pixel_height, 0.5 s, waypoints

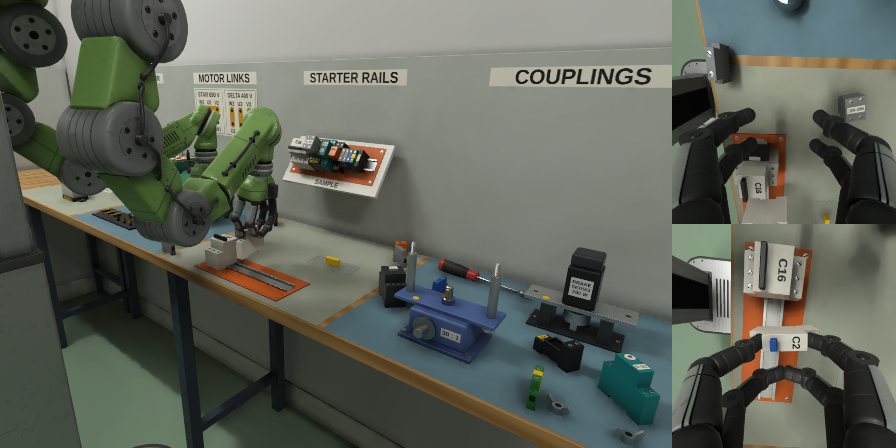R -191 333 979, -12 99 10, 51 -2 86, 38, tips 18 -26 146, 18 28 146, -18 5 139, -18 -5 139. L -342 339 1134, 0 100 0, 62 0 79, 61, tips 19 38 147, 18 -39 147, -18 -39 147, -18 38 147. Base. Camera 439, 0 30 95, 100 -1 0

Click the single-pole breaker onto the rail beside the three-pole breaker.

R238239083499514503485t500538481i500448470m500474483r500526483 L210215100500500500501t500500499i500499500m500500500r500500500 B500500500
